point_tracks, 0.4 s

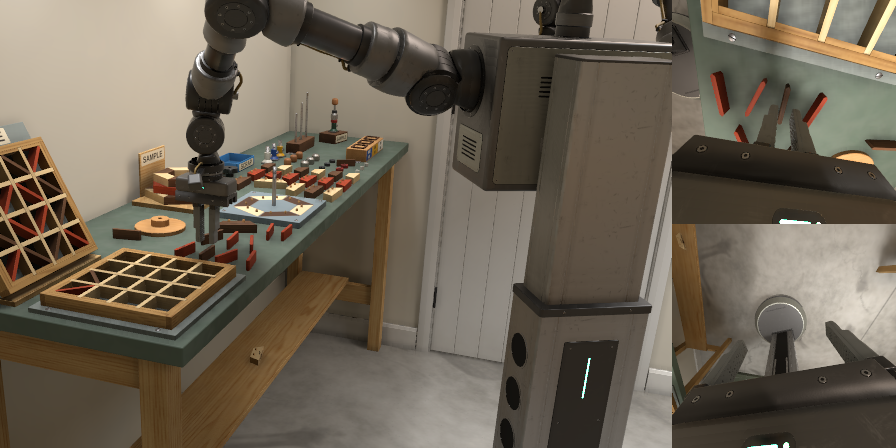R 489 -289 1644, -5 95 30, 98 -1 18, 110. L -258 24 1383, -5 95 31, -96 -13 26, 18. Base. Camera 505, 5 -95 -30
0: (548.1, 49.2, 1.608)
1: (515.4, 100.6, 1.632)
2: (566.2, 101.9, 1.656)
10: (205.3, 176.8, 1.346)
11: (197.1, 233.9, 1.388)
12: (214.4, 236.5, 1.378)
base: (0.000, 0.000, 0.000)

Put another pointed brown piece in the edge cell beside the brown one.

0: (548.0, 49.2, 1.608)
1: (515.3, 100.6, 1.632)
2: (566.2, 101.8, 1.656)
10: (204.9, 180.5, 1.348)
11: (196.9, 237.4, 1.390)
12: (214.1, 240.1, 1.380)
